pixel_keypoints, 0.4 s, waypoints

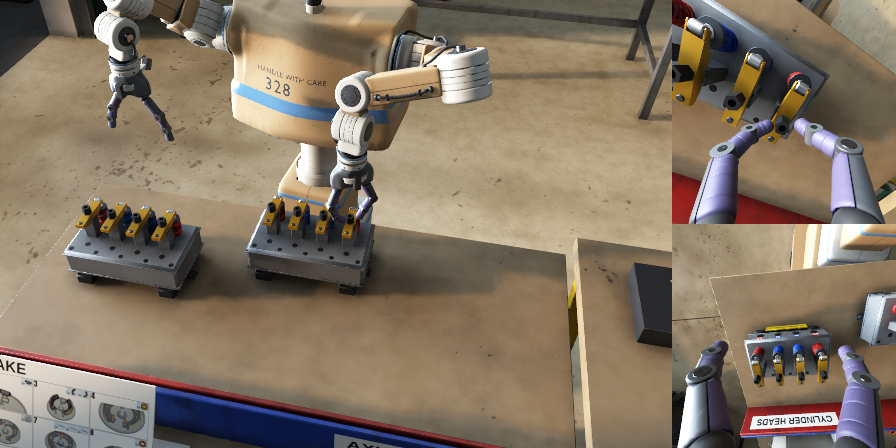R -440 -214 1461, -1 73 68, 94 23 -24, 126, tips 0 -74 146, 0 74 147. L 33 -18 1428, 0 73 68, 94 -22 24, 23, tips 0 20 146, 0 -20 146. Base. Camera 1142, 1 -73 -68

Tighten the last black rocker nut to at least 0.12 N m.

R294287500277347500333367500t500500500i500500500 L515424499522484499507490500t500496500i500504500 B500500500
